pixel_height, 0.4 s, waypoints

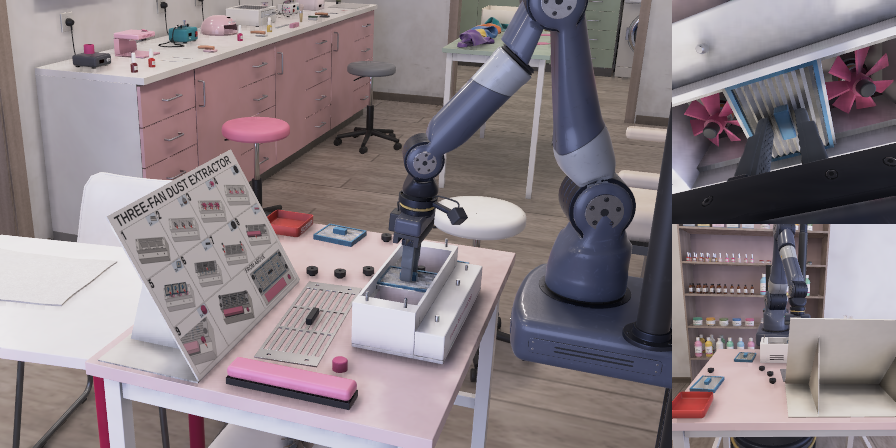R 146 627 1414, -6 100 3, -35 0 -93, 26. Base. Camera 718, 1 35 94, 100 -2 0

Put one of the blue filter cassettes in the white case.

R412251123500500500501 B500500500
